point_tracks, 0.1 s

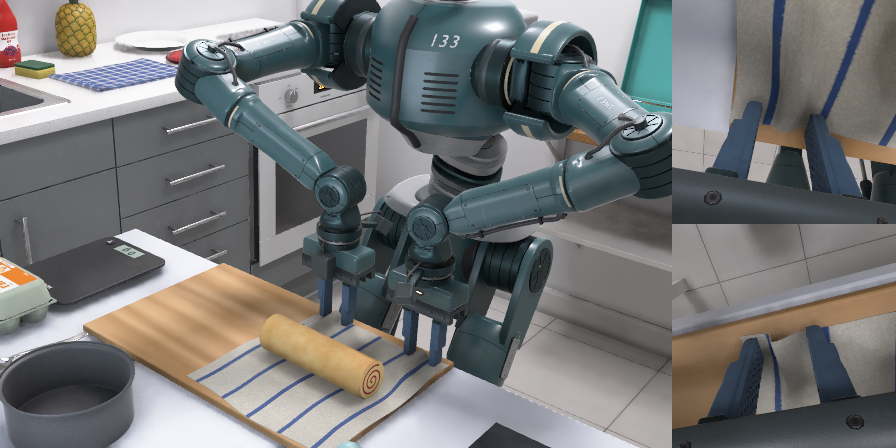R 1 140 1358, -3 92 39, 75 28 -60, 34. L 127 187 1259, -3 92 39, -75 -28 60, 35. Base. Camera 692, 3 -92 -40
0: (337.9, 242.5, 1.311)
1: (322.7, 305.6, 1.374)
2: (348.6, 317.3, 1.342)
10: (427.8, 276.8, 1.212)
11: (406.7, 343.3, 1.275)
12: (436.9, 357.0, 1.243)
base: (0.000, 0.000, 0.000)

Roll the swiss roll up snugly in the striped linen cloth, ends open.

0: (338.4, 245.5, 1.308)
1: (325.1, 309.3, 1.370)
2: (348.1, 319.7, 1.341)
10: (424.7, 278.4, 1.214)
11: (405.5, 345.5, 1.275)
12: (432.2, 357.5, 1.247)
